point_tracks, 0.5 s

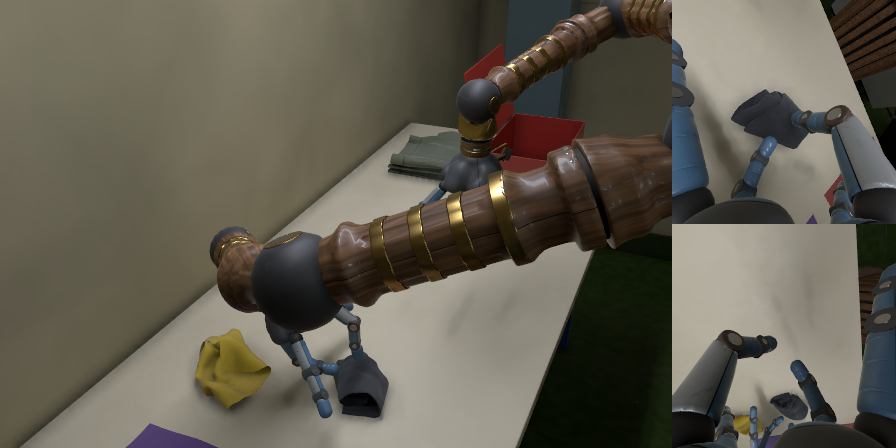R 276 21 1399, 4 88 47, -3 47 -88, 35, tips 0 -27 179, 143 0 160, 0 27 179, -143 0 161. L 13 244 1226, 65 71 27, 74 -53 -41, 38, tips 0 28 179, 146 0 157, 0 -29 179, -142 0 161. Base. Camera 870, -4 -88 -47
0: (472.7, 179.7, 1.343)
1: (467.4, 226.7, 1.423)
2: (471.3, 239.6, 1.375)
3: (0.000, -0.027, 0.179)
4: (0.143, 0.000, 0.160)
5: (0.000, 0.027, 0.179)
6: (-0.143, 0.000, 0.161)
10: (297.5, 313.8, 1.193)
11: (354.1, 351.3, 1.214)
12: (330.2, 365.5, 1.238)
13: (0.000, 0.028, 0.179)
14: (0.146, 0.000, 0.157)
15: (0.000, -0.029, 0.179)
16: (-0.142, 0.000, 0.161)
base: (0.000, 0.000, 0.000)

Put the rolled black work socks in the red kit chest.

0: (472.7, 179.7, 1.343)
1: (467.4, 226.6, 1.423)
2: (471.3, 239.6, 1.375)
4: (0.147, 0.000, 0.156)
6: (-0.147, 0.000, 0.156)
10: (302.8, 306.5, 1.184)
11: (357.7, 347.0, 1.208)
12: (329.1, 361.1, 1.233)
13: (0.000, 0.032, 0.179)
15: (0.000, -0.032, 0.179)
16: (-0.145, 0.000, 0.158)
